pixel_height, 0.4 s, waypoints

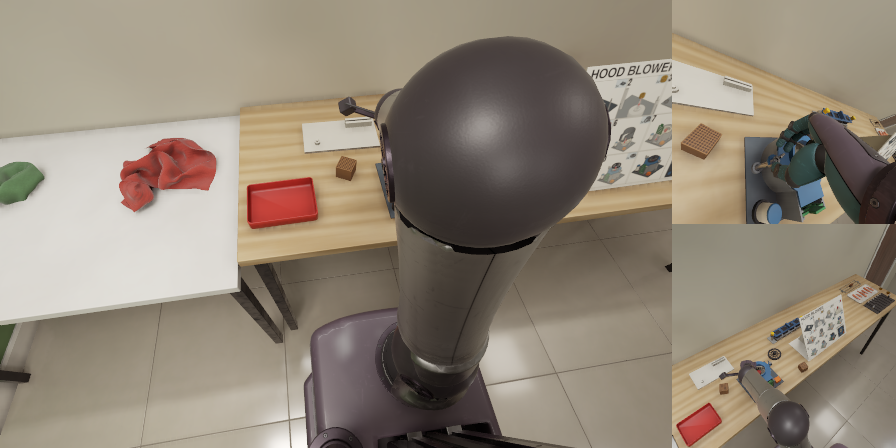R 138 521 514, 3 100 5, 41 -5 91, 23, tips 15 28 125, 24 66 125, 7 66 125, -10 40 66, -22 39 60. Base. Camera 646, 0 85 52, 100 0 0

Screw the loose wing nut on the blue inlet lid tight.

R395151127501436500499t500501500i500500500m500500500r500500500l500500500 B500500500
